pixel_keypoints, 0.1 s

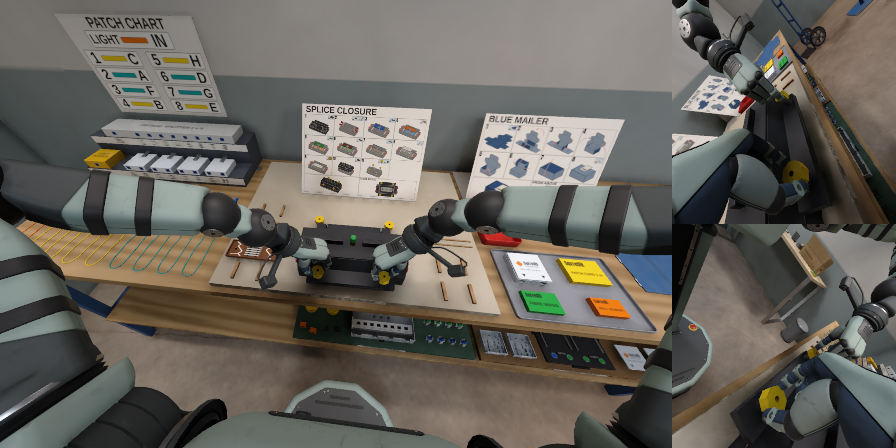R 115 124 532, 0 66 75, -99 10 -9, 12, tips 11 23 104, 14 56 105, 6 38 53, -9 36 47. L -46 111 544, 1 65 76, -96 21 -17, 11, tips 15 -23 104, 12 -56 106, 5 -38 52, -8 -36 47. Base. Head 6 49. Camera 583, 0 -66 -75

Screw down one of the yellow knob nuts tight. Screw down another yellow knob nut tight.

R556532499551576498543576501t512533484i505468483m500500500r500500501 L476522500476568502485565498t497468485i507536481m500500500r500500500 B500500500
